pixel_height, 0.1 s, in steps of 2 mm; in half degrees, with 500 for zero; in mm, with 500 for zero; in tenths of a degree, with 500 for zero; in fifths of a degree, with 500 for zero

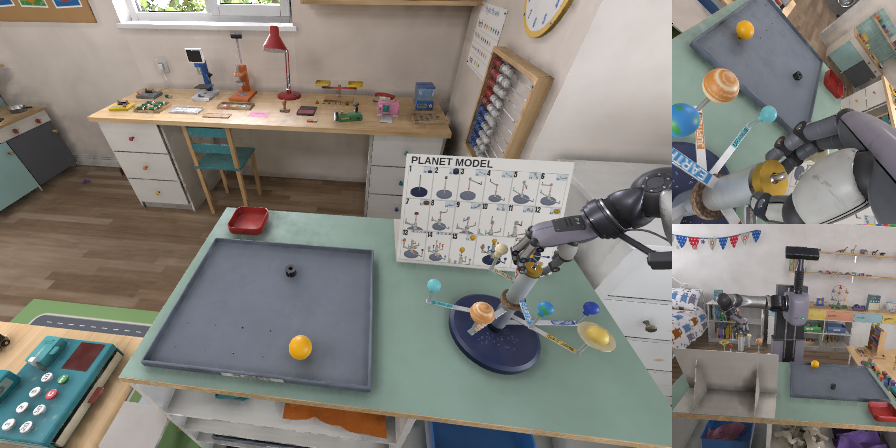R 358 413 354, 1 100 -1, -95 1 31, 23, tips 12 20 104, 20 56 105, 5 56 105, -8 34 55. Base. Head -8 41. Camera 1441, 0 66 76, 100 0 0

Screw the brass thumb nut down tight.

R533267514501565500484t502519495i498491498m500491497r500500497 B500500500
